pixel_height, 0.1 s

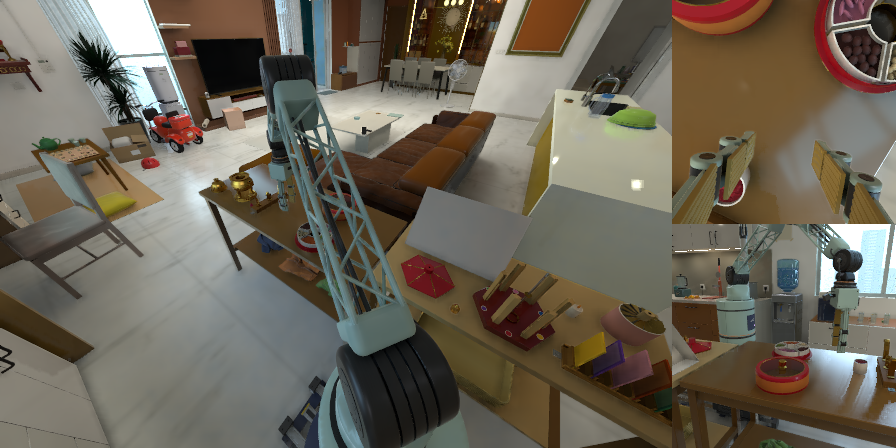R -254 699 1008, 1 100 -2, -28 -2 -96, 74. Base. Camera 796, 0 64 76, 100 0 0

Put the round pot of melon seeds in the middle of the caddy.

R284197095503500501500
